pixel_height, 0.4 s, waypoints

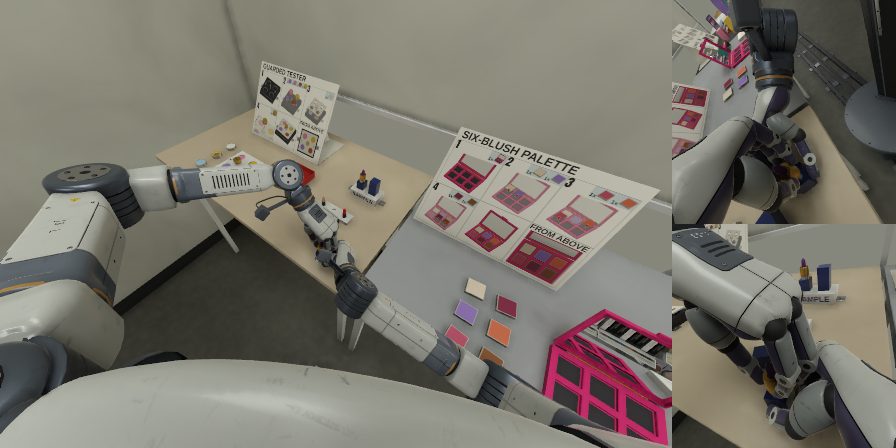R -39 577 339, -64 67 38, 51 0 86, 13, tips 17 28 124, 16 65 125, 7 45 62, -10 43 56, -22 42 51. L -41 536 339, 0 100 0, -82 0 58, 14, tips 16 -32 124, 24 -60 125, 6 -61 125, -10 -40 63, -21 -39 57. Base. Head 9 52. Camera 593, 0 79 62, 100 0 0

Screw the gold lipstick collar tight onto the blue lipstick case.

R322253016500500500487t501514496i501487496m500500500r500500500l501499501 L321245057500607500486t501477492i498512495m500511496r500500495l500500496 B500500500
